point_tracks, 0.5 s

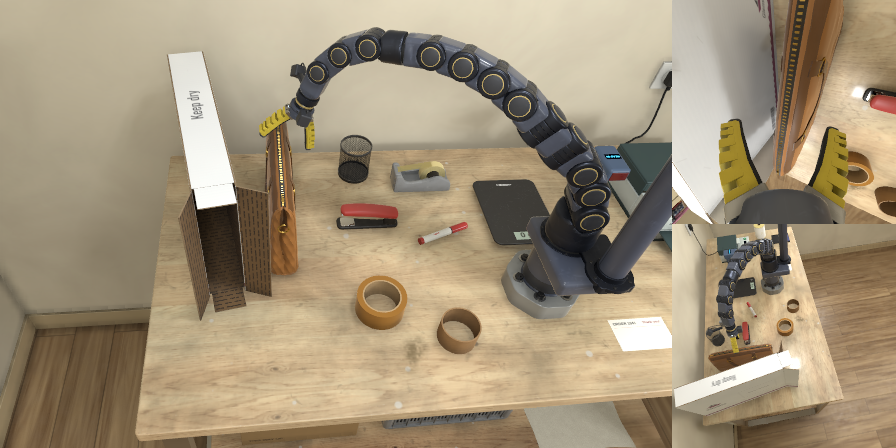R -102 -178 1141, -44 63 64, 89 21 40, 71. Camera 1878, 7 -67 -74
0: (309.4, 90.8, 1.064)
1: (264.7, 130.4, 1.122)
2: (305.8, 142.4, 1.159)

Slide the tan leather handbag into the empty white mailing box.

0: (304.7, 108.5, 1.092)
1: (261.6, 146.3, 1.151)
2: (301.4, 157.4, 1.187)
